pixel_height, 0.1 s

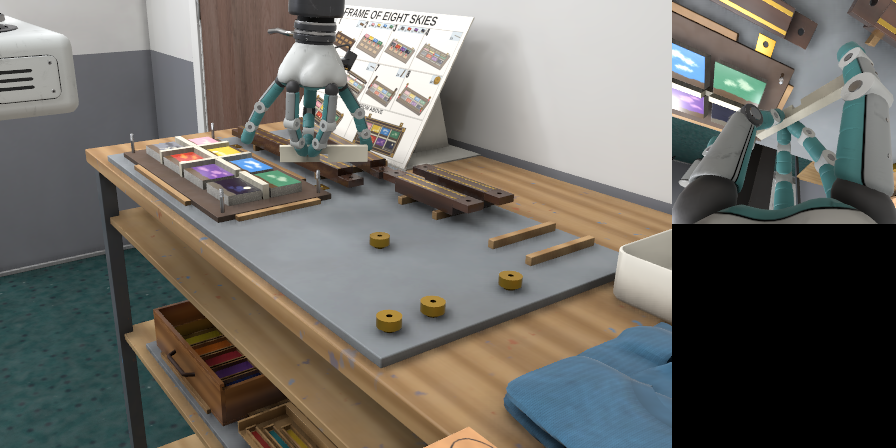R -42 262 1019, -8 100 -2, 5 -1 -100, 7, tips 0 -13 146, 90 -30 145, 7 9 147, -7 9 147, -91 -29 145. Base. Camera 369, 0 36 93, 100 0 0

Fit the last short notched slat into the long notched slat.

R271140107501473501493t500512492i500500500m493489493r505489493l502500500
